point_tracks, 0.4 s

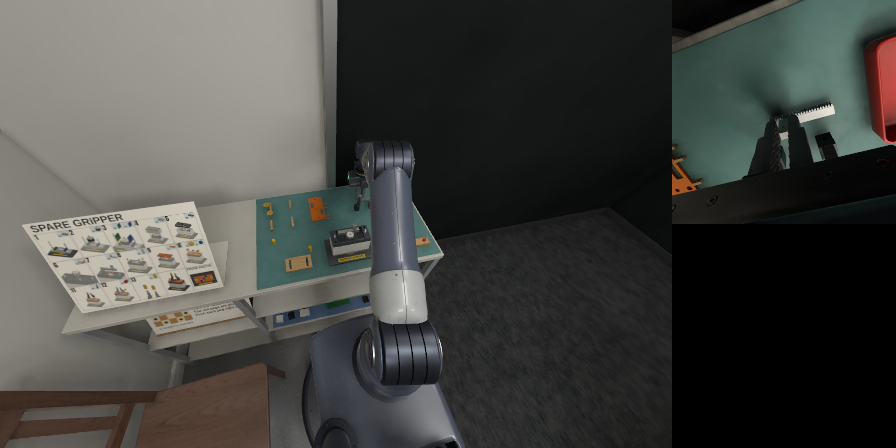R 105 -128 977, -1 62 79, 98 -14 12, 12. Base. Head -13 52. Camera 733, 1 -62 -79
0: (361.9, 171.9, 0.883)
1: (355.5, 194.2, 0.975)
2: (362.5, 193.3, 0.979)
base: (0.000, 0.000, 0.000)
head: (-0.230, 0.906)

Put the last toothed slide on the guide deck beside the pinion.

0: (362.7, 165.6, 0.858)
1: (357.3, 188.9, 0.951)
2: (361.9, 188.4, 0.953)
